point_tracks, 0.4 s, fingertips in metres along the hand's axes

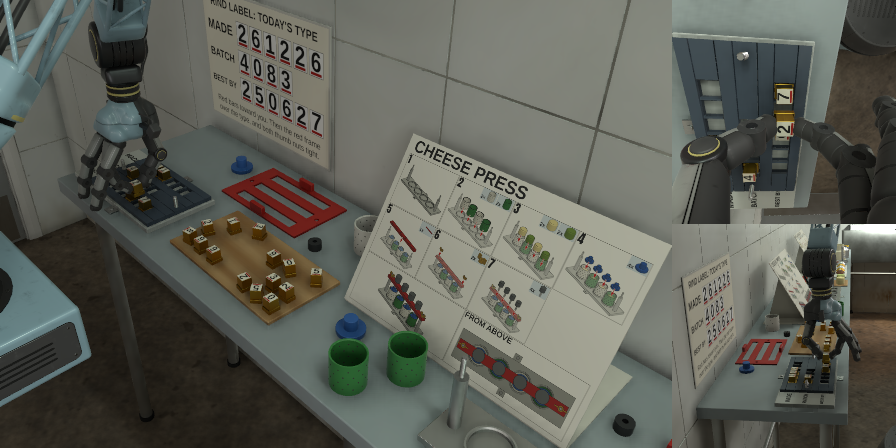R -401 -87 1313, -4 85 52, -72 34 -61, 12, tips 0 -18 175, 30 99 175, 0 17 177, -30 94 176. Camera 735, 1 -83 -56
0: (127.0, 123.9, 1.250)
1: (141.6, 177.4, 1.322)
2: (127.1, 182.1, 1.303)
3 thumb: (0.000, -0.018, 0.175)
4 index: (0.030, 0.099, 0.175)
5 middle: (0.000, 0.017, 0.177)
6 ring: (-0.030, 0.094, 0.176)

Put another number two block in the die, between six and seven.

0: (127.6, 127.0, 1.253)
1: (139.5, 181.0, 1.322)
2: (130.4, 184.0, 1.310)
3 thumb: (0.000, 0.005, 0.164)
5 middle: (0.000, -0.018, 0.158)
